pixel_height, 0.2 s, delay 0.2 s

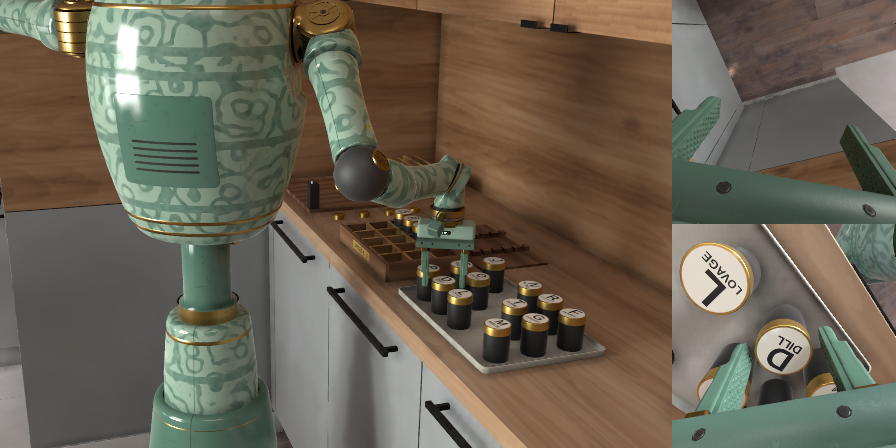R 220 604 1555, 0 100 -1, -99 0 15, 62. L -530 311 2082, 0 100 0, -98 0 20, 110. Base. Camera 674, 0 30 95, 100 -1 0

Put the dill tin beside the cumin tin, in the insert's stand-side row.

R442284060500500500500 L120089364 B500500500
